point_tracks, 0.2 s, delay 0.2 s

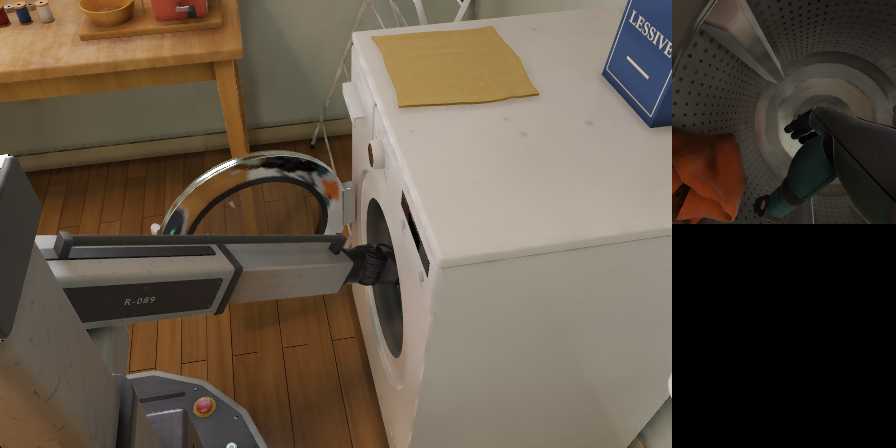R 256 153 1324, 58 73 37, 71 -67 22, 93, tips 15 -7 122, 21 101 120, 4 102 123, -13 102 120, -28 99 100. Camera 1414, -2 -69 -72
0: (419.6, 253.1, 1.280)
1: (430.8, 308.0, 1.312)
2: (463.8, 273.2, 1.337)
3: (0.015, -0.007, 0.122)
4: (0.021, 0.101, 0.120)
5: (0.004, 0.102, 0.123)
6: (-0.013, 0.102, 0.120)
7: (-0.028, 0.099, 0.100)

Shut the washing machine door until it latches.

0: (383.3, 252.5, 1.261)
1: (401.3, 306.9, 1.274)
2: (425.0, 281.5, 1.307)
3: (0.015, 0.010, 0.122)
4: (0.021, 0.089, 0.122)
5: (0.004, 0.084, 0.123)
6: (-0.012, 0.085, 0.120)
7: (-0.028, 0.087, 0.105)
